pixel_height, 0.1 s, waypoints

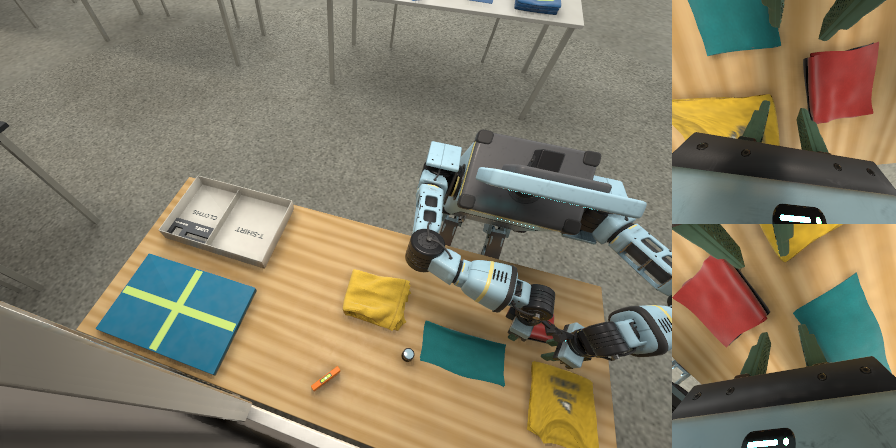R 528 1038 274, 13 99 -8, -59 1 -81, 40. L 612 1042 217, -10 99 9, 60 -1 80, 39. Base. Camera 1136, -2 84 54, 100 2 0

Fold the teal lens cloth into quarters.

R509328097500517501500 L540352093500517500500 B500499500
